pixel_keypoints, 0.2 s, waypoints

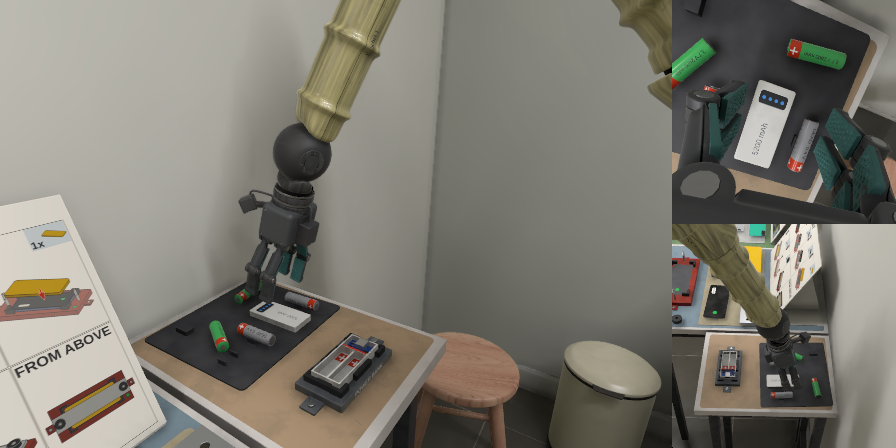R -104 96 703, -23 88 42, 48 -28 83, 77. Camera 1186, -1 -94 -33

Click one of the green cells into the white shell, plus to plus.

R438487540405588543438557539
